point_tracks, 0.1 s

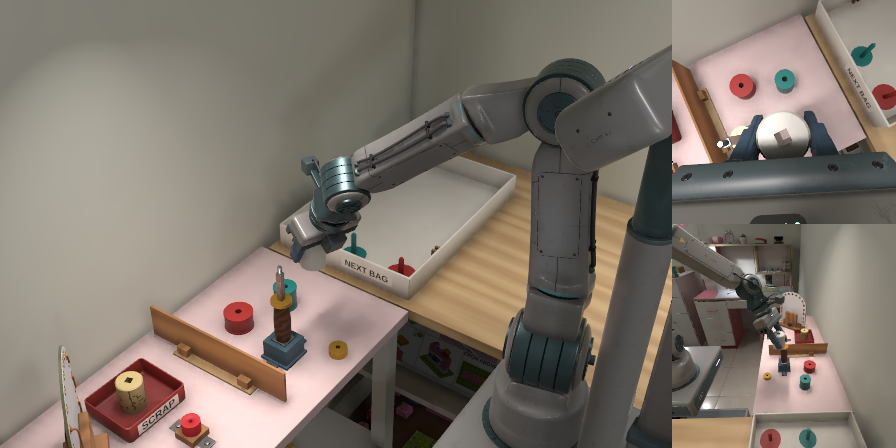R -45 44 1515, -27 46 85, 83 -33 44, 45. Camera 1108, -1 -82 -58
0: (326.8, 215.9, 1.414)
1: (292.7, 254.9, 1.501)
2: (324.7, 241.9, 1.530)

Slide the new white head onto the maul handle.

0: (306.1, 204.7, 1.374)
1: (274.7, 244.5, 1.463)
2: (302.9, 233.5, 1.488)
